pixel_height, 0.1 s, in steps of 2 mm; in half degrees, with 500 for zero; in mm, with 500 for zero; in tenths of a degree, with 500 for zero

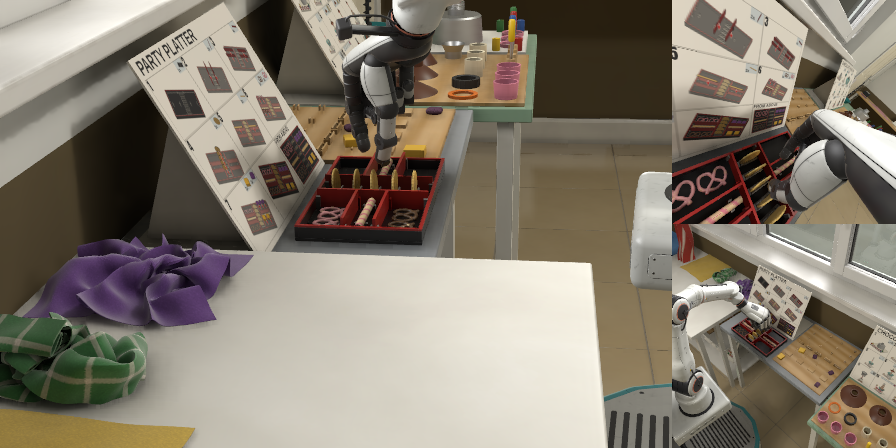R 37 453 1515, -1 100 3, -39 -3 92, 24, tips 21 35 177, 22 98 178, 9 62 105, -14 57 94, -30 56 84. Base. Camera 1266, -1 35 94, 100 4 0

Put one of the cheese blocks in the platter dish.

R378140407500482500501t500500500i500500500m500500500r500500500l501500500 B500500500
